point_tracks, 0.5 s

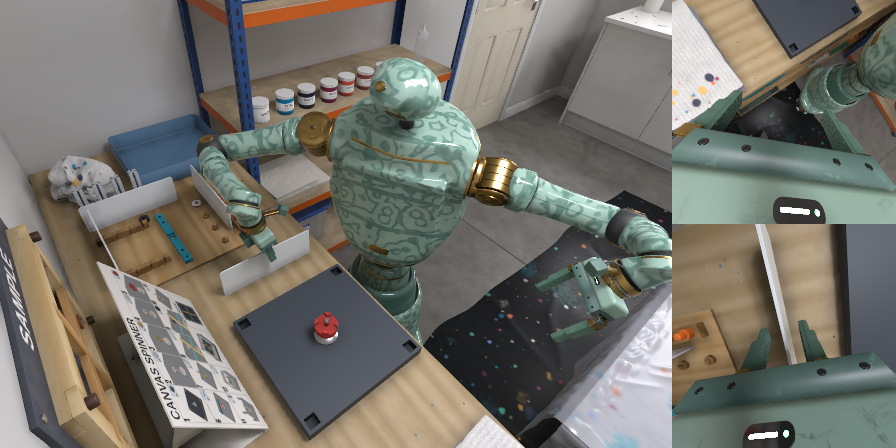R -193 79 1136, 15 61 78, 62 56 -55, 40. L 434 173 810, -59 53 61, 13 -68 72, 110. Base. Camera 934, 4 -73 -68
0: (253.7, 225.1, 1.043)
1: (261.1, 244.6, 1.153)
2: (272.2, 257.3, 1.120)
10: (610.5, 282.5, 0.737)
11: (542.6, 283.2, 0.856)
12: (559.2, 337.3, 0.763)
base: (0.000, 0.000, 0.000)

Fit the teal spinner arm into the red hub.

0: (236.2, 208.0, 1.029)
1: (247.2, 230.6, 1.137)
2: (253.0, 244.9, 1.098)
10: (610.6, 282.6, 0.737)
11: (542.7, 283.3, 0.856)
12: (559.3, 337.4, 0.763)
